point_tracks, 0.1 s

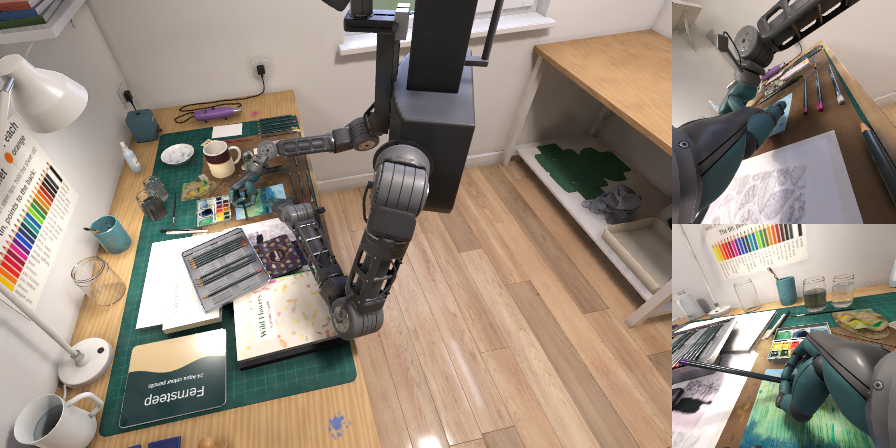R -322 -52 1298, 12 99 5, -99 12 -4, 0, tips 16 36 106, 20 52 108, 6 45 63, -10 43 56. L -173 -12 1298, -10 49 87, 56 75 -36, 21, tips 55 -104 75, 24 -133 108, 5 -146 109, -16 -135 107. Base. Camera 1678, -5 -67 -75
0: (238.6, 174.2, 1.292)
1: (246.1, 208.0, 1.299)
2: (240.4, 208.7, 1.298)
3: (0.016, 0.036, 0.106)
4: (0.020, 0.052, 0.108)
5: (0.006, 0.045, 0.063)
6: (-0.010, 0.043, 0.056)
10: (285.0, 201.0, 1.194)
11: (288.7, 223.9, 1.291)
12: (282.8, 215.3, 1.306)
13: (0.055, -0.104, 0.075)
14: (0.024, -0.133, 0.108)
15: (0.005, -0.146, 0.109)
16: (-0.016, -0.135, 0.107)
base: (0.000, 0.000, 0.000)

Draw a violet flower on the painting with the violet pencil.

0: (239.5, 174.5, 1.293)
1: (247.0, 208.2, 1.299)
2: (241.3, 208.9, 1.298)
3: (0.020, 0.054, 0.095)
4: (0.022, 0.036, 0.097)
10: (285.4, 202.7, 1.203)
11: (288.9, 225.0, 1.299)
12: (285.1, 219.7, 1.309)
14: (0.024, -0.124, 0.115)
15: (0.004, -0.144, 0.111)
16: (-0.015, -0.132, 0.110)
